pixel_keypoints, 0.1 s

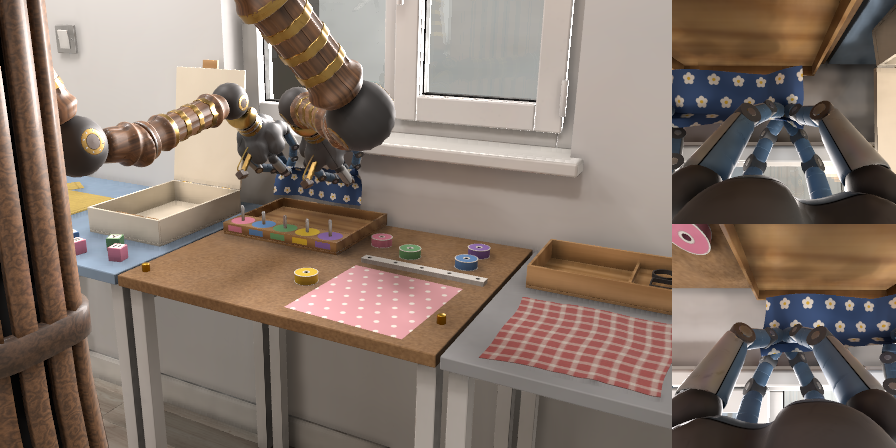R 25 -122 1740, 37 44 82, -38 -73 57, 4, tips 0 -14 177, 10 -3 178, -2 10 178, -11 0 178. L -130 -148 1825, 37 44 82, -84 52 10, 7, tips 0 13 179, 13 1 180, 0 -13 180, -13 -1 179. Base. Camera 560, 0 -95 -30

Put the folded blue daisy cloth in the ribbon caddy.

R498396522517438521514431519t500510494i483503489m502482489r518500489 L435384521452425519459418520t500498499i497499498m500504498r502501499
